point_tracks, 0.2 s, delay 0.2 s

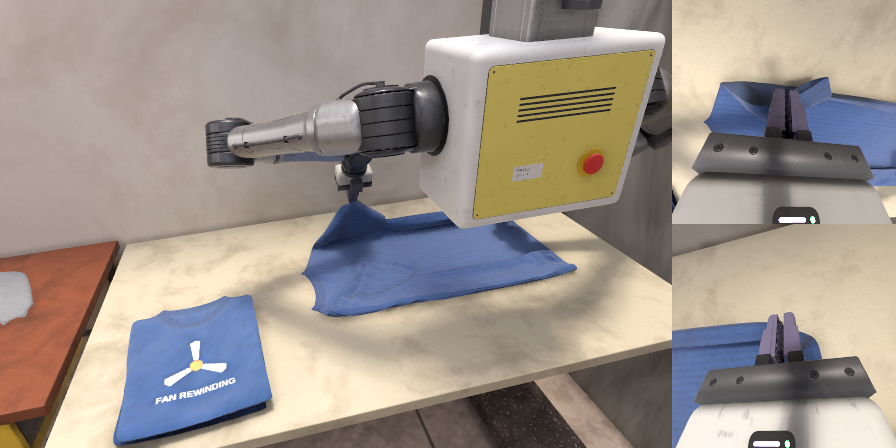R 510 -71 1318, -15 10 98, 98 -15 16, 5. L 45 -87 1227, -3 60 80, 98 -14 14, 4. Base. Camera 688, -6 -87 -49
0: (522.2, 193.5, 1.199)
1: (495.9, 200.6, 1.315)
2: (503.3, 199.4, 1.320)
10: (353.4, 163.3, 1.131)
11: (354.8, 192.3, 1.229)
12: (346.6, 193.4, 1.226)
base: (0.000, 0.000, 0.000)

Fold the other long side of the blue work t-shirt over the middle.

0: (527.0, 204.0, 1.188)
1: (499.1, 204.7, 1.304)
2: (506.9, 203.5, 1.308)
10: (359.9, 175.0, 1.104)
11: (358.4, 203.5, 1.203)
12: (349.6, 205.3, 1.196)
